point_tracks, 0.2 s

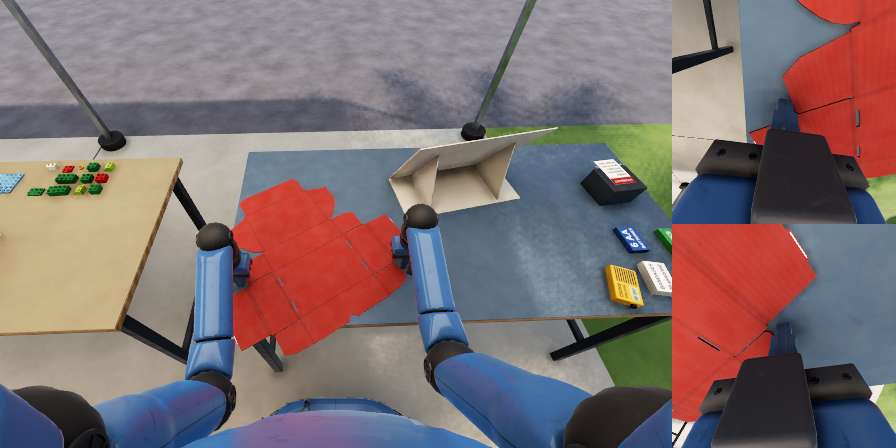R 200 116 895, 0 56 83, 100 -1 0, 0. L -272 163 861, 0 58 81, 100 0 0, 0. Base. Head 0 54. Camera 1585, 0 -59 -81
0: (410.7, 241.1, 0.796)
1: (399.0, 262.0, 0.895)
2: (405.8, 261.9, 0.895)
10: (227.6, 260.0, 0.763)
11: (243.3, 280.1, 0.861)
12: (236.3, 280.2, 0.861)
base: (0.000, 0.000, 0.000)
head: (-0.001, 0.943)

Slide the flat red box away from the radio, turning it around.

0: (415.0, 256.8, 0.770)
1: (402.6, 276.9, 0.868)
2: (409.8, 276.8, 0.868)
10: (232.5, 248.2, 0.784)
11: (247.3, 268.8, 0.882)
12: (240.4, 268.8, 0.882)
head: (0.001, 0.943)
